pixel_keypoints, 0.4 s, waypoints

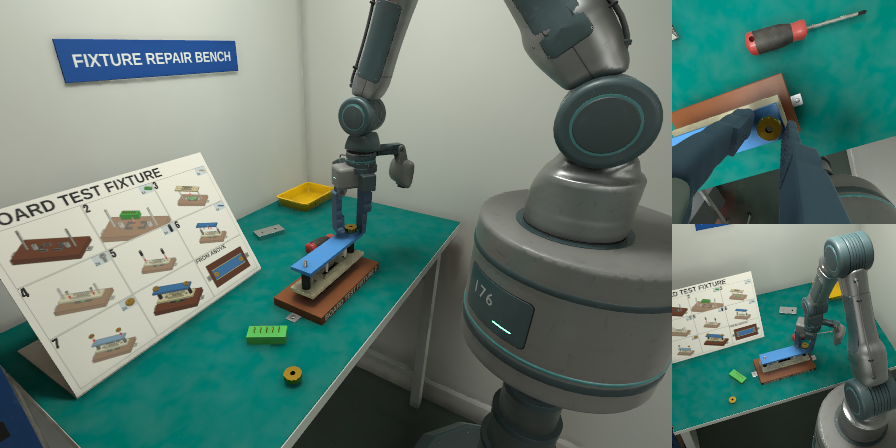R 52 6 856, 0 90 43, 93 -15 33, 38. Base. Camera 483, 0 -90 -43

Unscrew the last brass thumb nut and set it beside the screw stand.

R521431483509502512531511456 B500500500
